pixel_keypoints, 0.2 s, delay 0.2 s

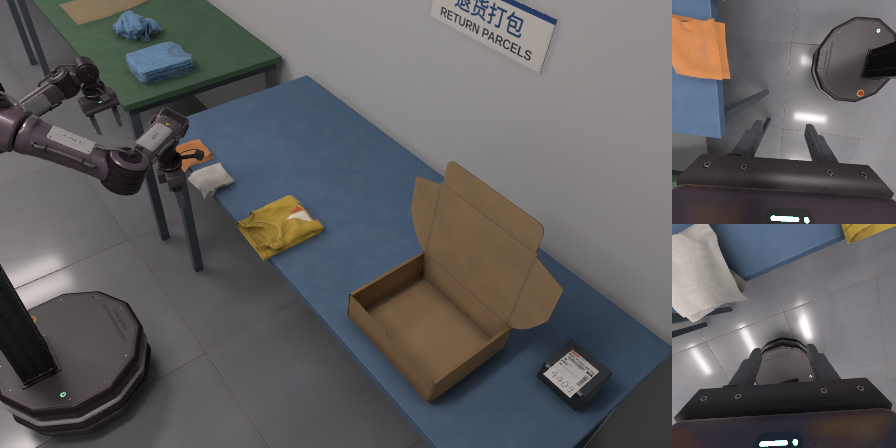R -483 -85 1732, 0 70 71, 37 66 -65, 64. L -754 -323 1863, 5 71 70, -79 46 -40, 60. Base. Camera 2042, 4 -71 -70

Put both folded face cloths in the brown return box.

R337412503342445502347470502 L262307503263361503286347503 B501500500
